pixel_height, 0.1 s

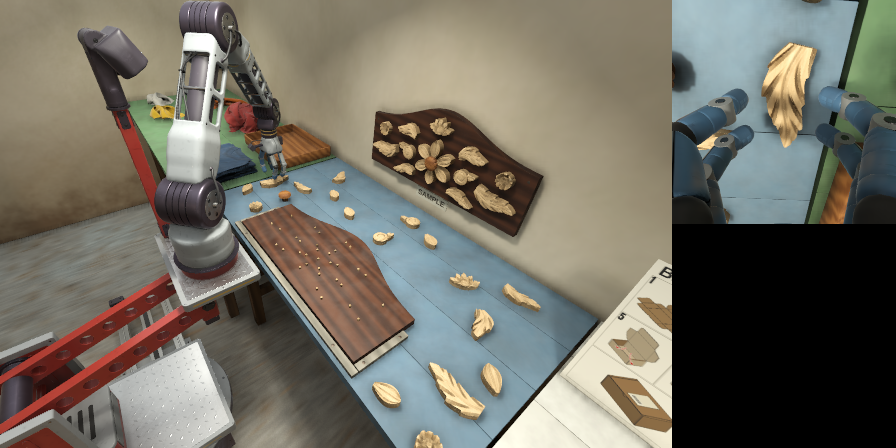R -247 609 1159, 0 100 0, -65 0 76, 58, tips 18 -37 147, 18 37 147, -18 37 147, -18 -37 147. Base. Camera 669, 1 60 80, 100 -1 0

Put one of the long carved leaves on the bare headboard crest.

R273172050500500500501t500500500i500500500m500500500r500500500 B500500500
